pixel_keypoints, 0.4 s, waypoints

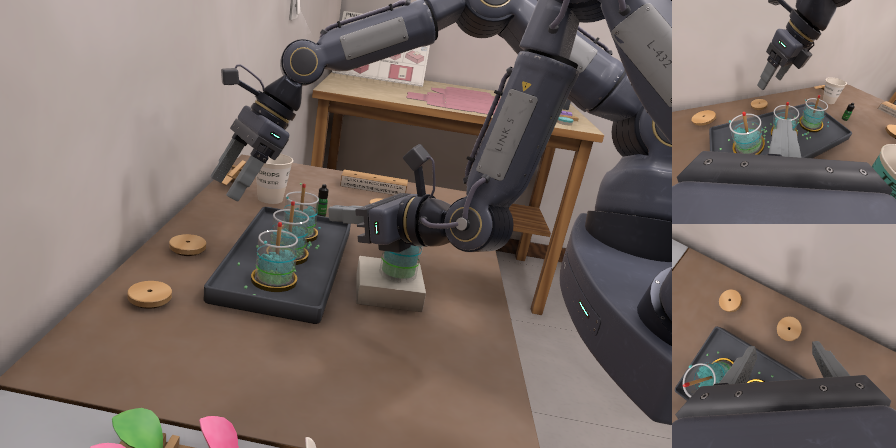R -174 -66 987, -54 83 9, -44 -38 82, 80. L 4 -16 907, -78 -7 62, 61 -23 75, 0. Base. Camera 462, 12 -91 -39

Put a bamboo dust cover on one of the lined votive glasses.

R409390503376501511365465512 L571491500506481500497485500 B500500500
